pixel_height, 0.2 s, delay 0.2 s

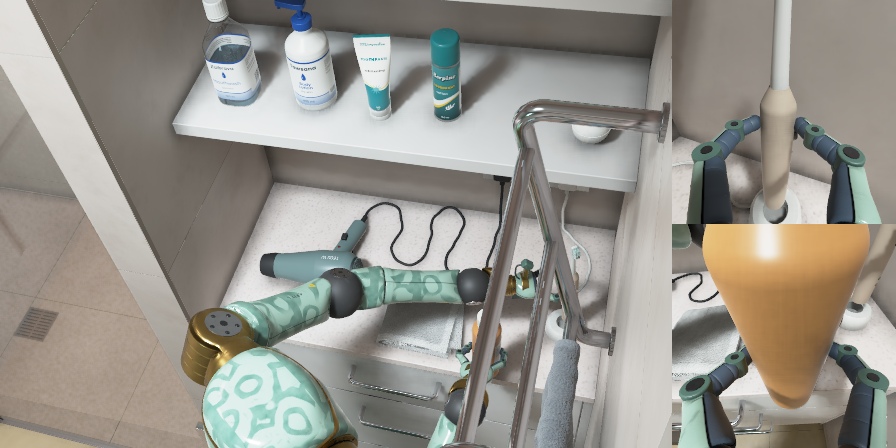R 89 1349 776, 27 40 88, 95 0 -30, 42, tips 0 -23 94, 0 29 96. L 250 1298 869, 100 8 1, 1 1 -100, 21, tips 0 12 96, 0 -20 96. Camera 1465, -10 77 63, 99 13 0

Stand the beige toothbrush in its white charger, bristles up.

R483347116500500500486t500534479i500446460 L568283165500500500485t500484493i500524490
